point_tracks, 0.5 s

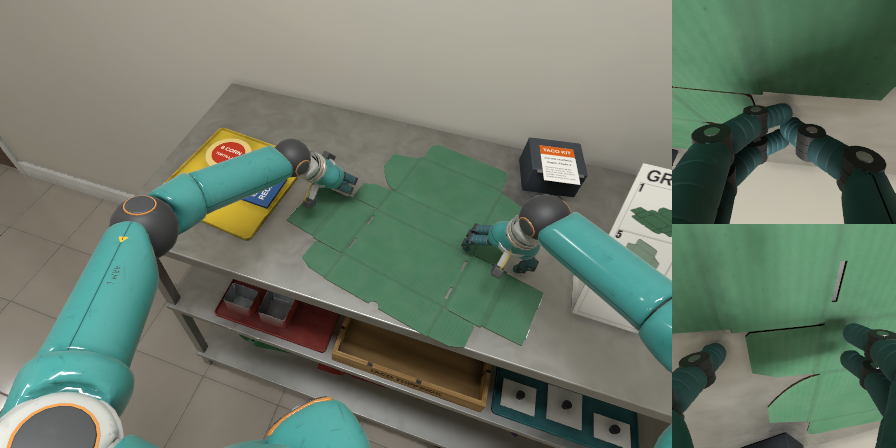R 324 64 902, 1 31 95, -86 -48 17, 90, tips 0 -54 146, 12 53 147, -12 53 147. L 24 -97 1031, 46 11 88, -78 -42 46, 0, tips 0 6 144, 12 -2 146, -12 -2 146. Base. Camera 1633, 0 -62 -79
0: (515.4, 237.5, 0.788)
1: (518.0, 267.4, 0.893)
2: (468.8, 240.8, 0.911)
3: (0.000, -0.054, 0.146)
4: (0.012, 0.053, 0.147)
5: (-0.012, 0.053, 0.147)
10: (320.2, 170.4, 0.925)
11: (341.6, 179.9, 1.036)
12: (348.4, 183.1, 1.027)
13: (0.000, 0.006, 0.144)
14: (0.012, -0.002, 0.146)
15: (-0.012, -0.002, 0.146)
base: (0.000, 0.000, 0.000)

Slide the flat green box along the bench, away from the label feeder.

0: (514.2, 240.2, 0.787)
1: (515.7, 271.8, 0.890)
2: (466.8, 244.7, 0.909)
10: (325.5, 174.1, 0.917)
11: (345.4, 185.8, 1.028)
12: (352.3, 189.0, 1.019)
13: (0.000, 0.005, 0.144)
